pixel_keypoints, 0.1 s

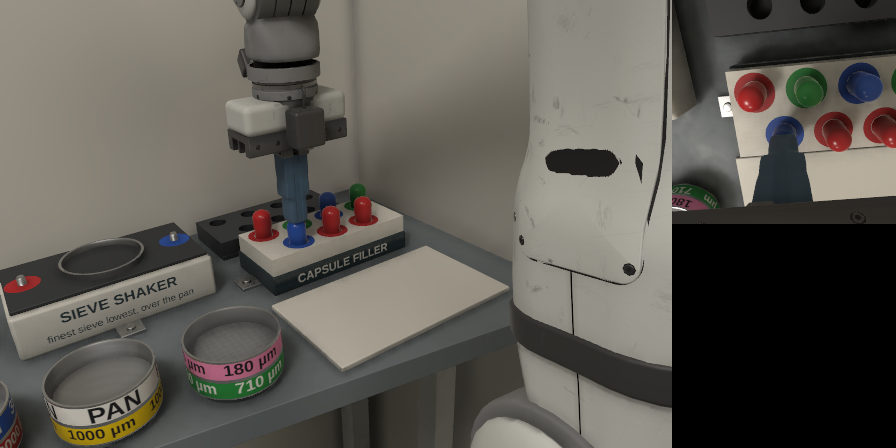R -44 -16 593, 4 91 41, 83 -27 50, 0. Camera 305, -5 -91 -41

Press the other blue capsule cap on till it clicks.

R450333513452502510468494510
